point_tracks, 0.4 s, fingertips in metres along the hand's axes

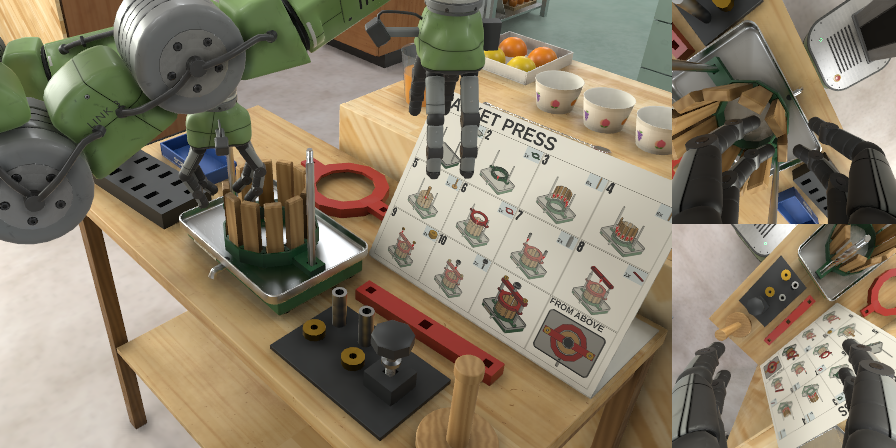R 121 -106 810, -1 81 59, -4 -58 81, 126, tips 18 -74 147, 18 74 147, -18 74 147, -18 -74 147. L -170 -50 1065, -1 81 58, -98 10 -15, 53, tips 18 34 147, 18 -34 147, -18 -18 147, -18 19 147. Base. Camera 728, 1 -81 -58
0: (449.1, 32.8, 0.740)
1: (449.5, 164.7, 0.751)
2: (428.9, 104.6, 0.869)
3 thumb: (0.018, -0.074, 0.147)
4 index: (0.018, 0.074, 0.147)
5 middle: (-0.018, 0.074, 0.147)
6 ring: (-0.018, -0.074, 0.147)
10: (217.4, 120.3, 0.995)
11: (200.6, 192.6, 1.059)
12: (248.2, 188.4, 1.070)
13 thumb: (0.018, 0.034, 0.147)
14 index: (0.018, -0.034, 0.147)
15 middle: (-0.018, -0.018, 0.147)
16 ring: (-0.018, 0.019, 0.147)
base: (0.000, 0.000, 0.000)

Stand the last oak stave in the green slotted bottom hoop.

0: (449.1, 32.8, 0.740)
1: (449.6, 164.7, 0.751)
2: (429.0, 104.7, 0.869)
10: (216.5, 113.8, 0.989)
11: (199.4, 186.8, 1.054)
12: (247.6, 182.7, 1.064)
14 index: (0.018, -0.035, 0.147)
16 ring: (-0.018, 0.018, 0.146)
